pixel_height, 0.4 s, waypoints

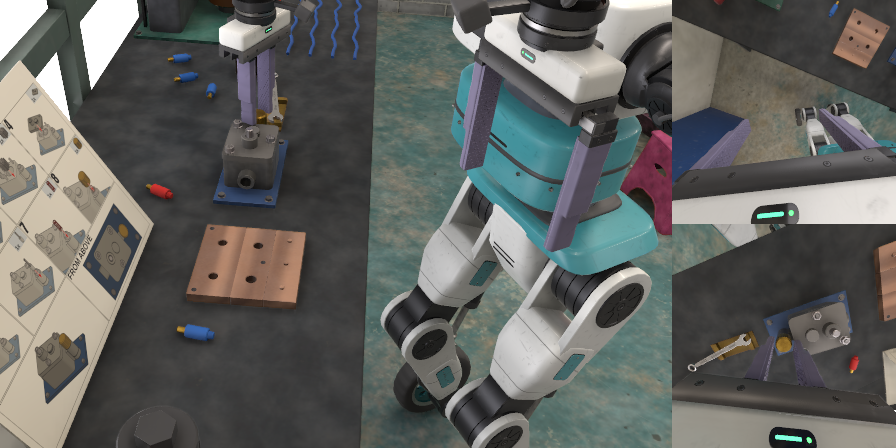R -97 643 1084, 0 100 0, -51 0 -86, 36. L 197 422 577, 0 100 0, -44 0 90, 128. Base. Camera 727, 4 63 78, 100 -6 0

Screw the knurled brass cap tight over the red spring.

R256110083500401500500 L513193305 B500500500
